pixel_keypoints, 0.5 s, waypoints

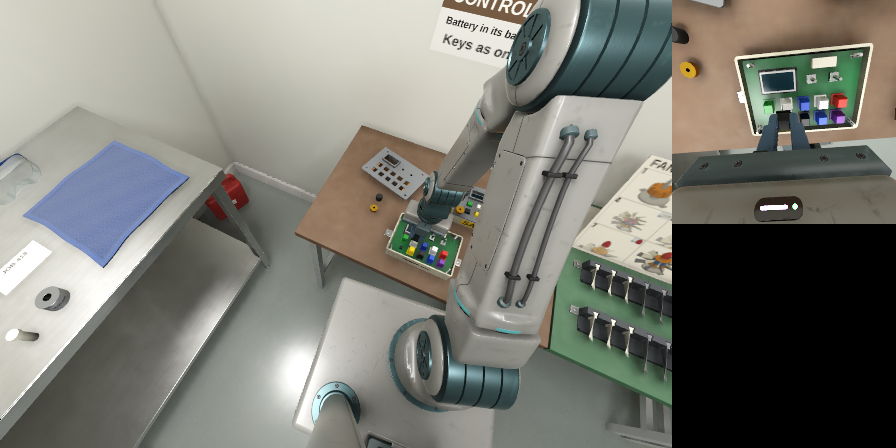R 231 31 772, 1 47 88, 90 39 -21, 15. Base. Camera 785, 0 -47 -88

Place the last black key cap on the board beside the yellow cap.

R576498534562524528571529531 B500500500
